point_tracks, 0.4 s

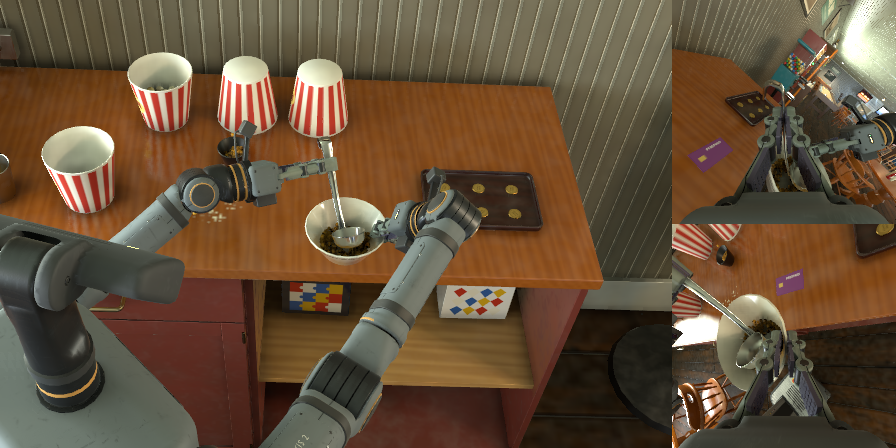R 82 15 1429, -41 11 91, 84 44 32, 6. L -17 -103 1433, 93 -21 31, 34 13 -93, 2. Camera 2125, 4 -67 -74
0: (416.2, 224.1, 1.320)
1: (375.7, 228.5, 1.425)
2: (388.2, 235.1, 1.433)
10: (259.4, 177.0, 1.396)
11: (327.3, 164.3, 1.423)
12: (323.1, 163.5, 1.444)

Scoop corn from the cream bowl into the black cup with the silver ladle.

0: (416.5, 224.0, 1.319)
1: (377.1, 228.9, 1.424)
2: (386.6, 234.0, 1.431)
10: (258.2, 185.5, 1.421)
11: (327.0, 171.8, 1.436)
12: (319.0, 173.6, 1.480)
